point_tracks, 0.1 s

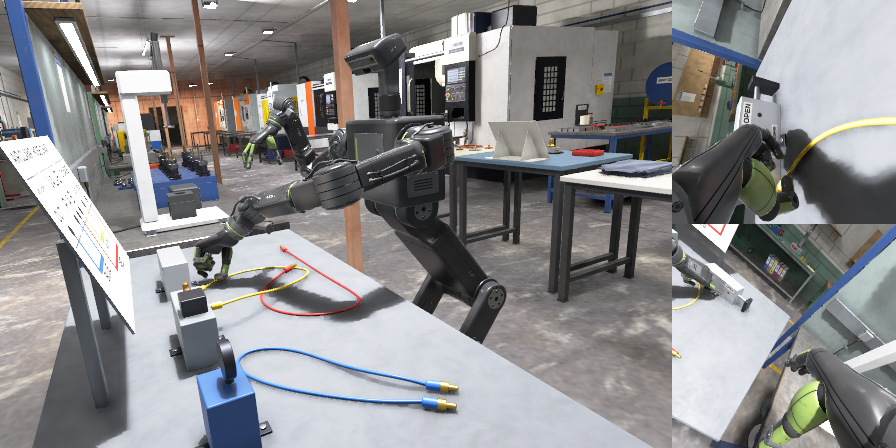R -257 -215 1563, 7 97 25, -89 17 -42, 96, tips 15 -12 123, 21 106 124, 4 106 125, -13 107 122, -28 104 102. L -329 145 1134, -18 96 -22, 88 5 -47, 14, tips 17 -27 106, 17 -67 108, 6 -44 74, -10 -40 66, -21 -39 59. Base. Camera 420, -7 -97 -25
0: (259.2, 128.7, 1.533)
1: (278.5, 161.0, 1.588)
2: (247.3, 164.8, 1.539)
3: (0.015, -0.012, 0.123)
4: (0.021, 0.106, 0.124)
5: (0.004, 0.106, 0.125)
6: (-0.013, 0.107, 0.122)
7: (-0.028, 0.104, 0.102)
10: (219.2, 234.4, 1.160)
11: (213.4, 279.7, 1.126)
12: (203.7, 278.2, 1.142)
13: (0.017, -0.027, 0.106)
14: (0.017, -0.067, 0.108)
15: (0.006, -0.044, 0.074)
16: (-0.010, -0.040, 0.066)
17: (-0.021, -0.039, 0.059)
base: (0.000, 0.000, 0.000)

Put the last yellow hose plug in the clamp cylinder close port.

0: (259.3, 128.7, 1.534)
1: (278.5, 161.0, 1.588)
2: (247.4, 164.8, 1.539)
10: (220.6, 237.1, 1.165)
11: (214.6, 282.3, 1.131)
12: (204.9, 280.8, 1.146)
13: (0.017, -0.026, 0.107)
